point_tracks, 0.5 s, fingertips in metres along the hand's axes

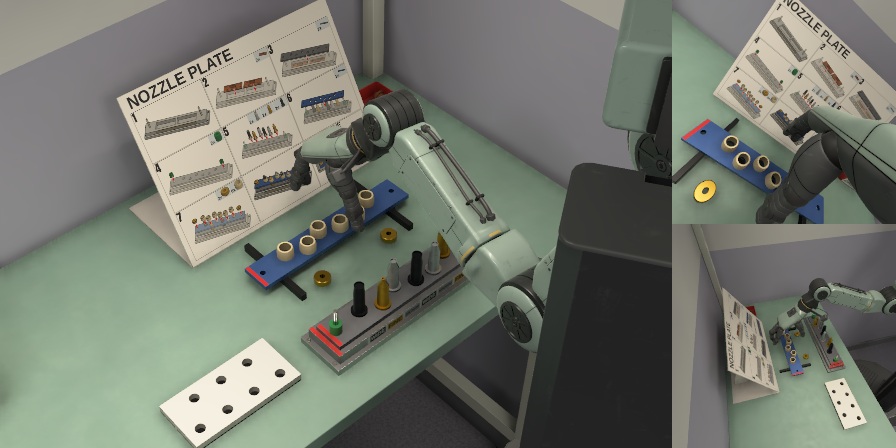R -13 -38 1677, 2 71 70, -67 -52 54, 115, tips 19 -13 147, 31 125 149, 8 126 150, -13 49 79. Base. Camera 1235, -2 -71 -70
0: (325.6, 142.4, 1.593)
1: (355.6, 220.9, 1.641)
2: (300.2, 178.8, 1.714)
3 thumb: (0.019, -0.013, 0.147)
4 index: (0.031, 0.125, 0.149)
5 middle: (0.008, 0.126, 0.150)
6 ring: (-0.013, 0.049, 0.079)
base: (0.000, 0.000, 0.000)

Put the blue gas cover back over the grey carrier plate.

0: (325.9, 158.7, 1.616)
1: (350.8, 232.0, 1.670)
2: (305.2, 196.8, 1.731)
3 thumb: (0.019, 0.003, 0.149)
4 index: (0.031, 0.112, 0.150)
5 middle: (0.008, 0.114, 0.150)
